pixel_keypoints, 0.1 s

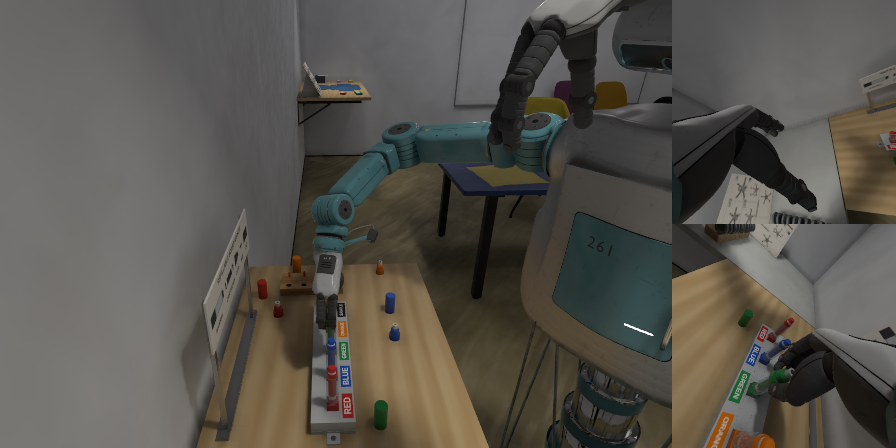R -11 193 867, 1 90 44, -21 44 -87, 17, tips 15 31 124, 24 63 125, 6 63 125. L 189 -90 380, 1 90 43, 85 -23 47, 96, tips 15 12 123, 21 -106 124, 4 -106 125. Base. Camera 1465, -1 -90 -43

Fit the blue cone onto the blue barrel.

R492565501497634490491643508t502513497i499494498m500494498 L739129500 B500500500
